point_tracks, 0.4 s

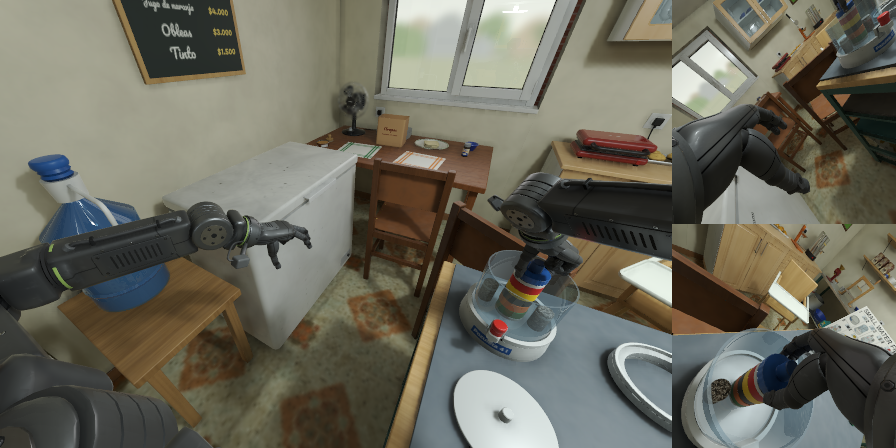R 398 95 501, 1 81 58, 99 -8 10, 46, tips 13 9 105, 19 69 105, 5 67 105, -9 35 47, -18 35 43. L -102 71 587, 25 67 70, -77 57 -28, 72, tips 12 3 104, 20 -81 105, 5 -82 105, -9 -34 55, -18 -33 50. Base. Head 30 35. Camera 558, 0 -81 -58
0: (564.8, 221.7, 0.431)
1: (517.9, 271.9, 0.497)
2: (547.9, 268.6, 0.504)
3: (0.013, 0.009, 0.105)
4: (0.019, 0.069, 0.105)
5: (0.005, 0.067, 0.105)
6: (-0.009, 0.035, 0.047)
7: (-0.018, 0.035, 0.043)
10: (270.0, 218.1, 0.503)
11: (275.6, 265.0, 0.574)
12: (307.5, 241.3, 0.600)
13: (0.012, 0.003, 0.104)
14: (0.020, -0.081, 0.105)
15: (0.005, -0.082, 0.105)
16: (-0.009, -0.034, 0.055)
17: (-0.018, -0.033, 0.050)
base: (0.000, 0.000, 0.000)
head: (0.520, 0.618)

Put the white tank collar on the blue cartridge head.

0: (563.0, 221.4, 0.433)
1: (519.6, 271.8, 0.498)
2: (543.2, 268.8, 0.505)
3: (0.013, 0.008, 0.105)
4: (0.019, 0.070, 0.105)
5: (0.005, 0.069, 0.105)
10: (270.0, 218.1, 0.504)
11: (275.6, 265.0, 0.575)
12: (307.4, 241.3, 0.601)
head: (0.519, 0.619)
